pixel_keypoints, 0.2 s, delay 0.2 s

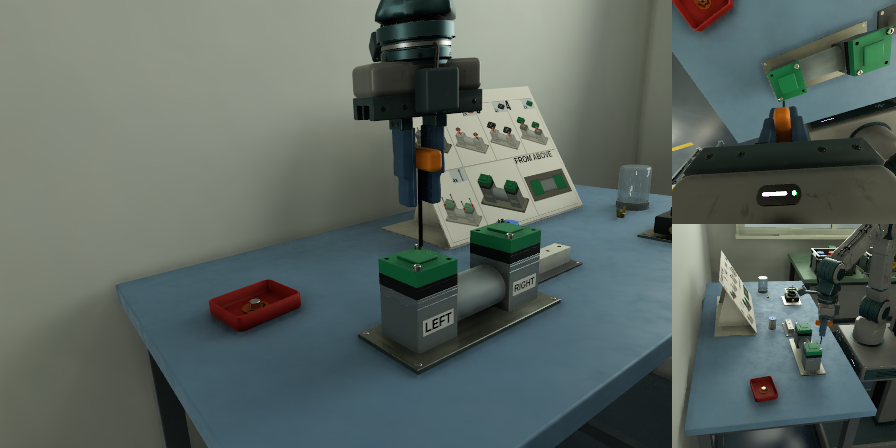R 82 -32 461, 7 96 27, 94 -16 31, 15. Base. Camera 275, -6 -96 -26

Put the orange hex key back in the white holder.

R629234623621408618636405610 B500500500
